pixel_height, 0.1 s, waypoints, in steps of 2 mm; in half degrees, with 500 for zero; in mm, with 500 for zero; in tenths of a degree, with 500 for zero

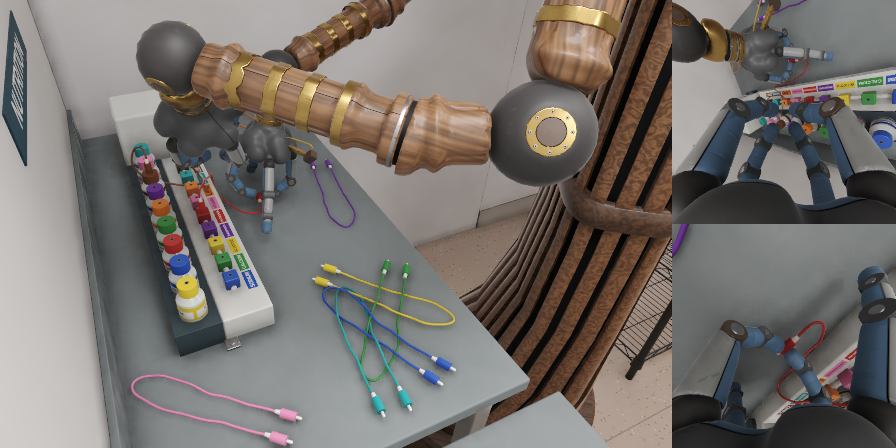R -168 672 923, -20 97 -13, -95 -23 -23, 6, tips 0 -13 162, 125 0 173, 2 13 163, -130 0 171. L -203 442 762, -6 77 64, 76 45 -47, 28, tips 0 24 179, 24 0 179, 0 -24 179, -23 0 179. Base. Camera 1562, 0 63 78, 100 -1 0

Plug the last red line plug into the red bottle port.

R254143500449510477494t500517484i490499504m497472474r500500500 L245144548501500500501t500500500i500500500m500500500r500500500 B500500500
